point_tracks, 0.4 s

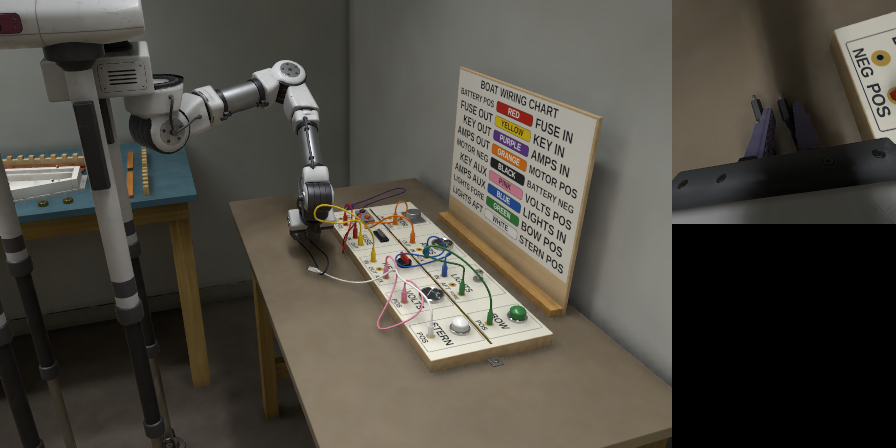R -78 26 1526, -17 39 91, 97 -12 23, 23. Base. Camera 700, -1 -90 -43
0: (311.2, 214.5, 1.418)
1: (297.3, 234.0, 1.521)
2: (313.3, 231.9, 1.531)
base: (0.000, 0.000, 0.000)

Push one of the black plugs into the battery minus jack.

0: (311.2, 215.2, 1.418)
1: (301.6, 234.1, 1.525)
2: (309.1, 233.2, 1.529)
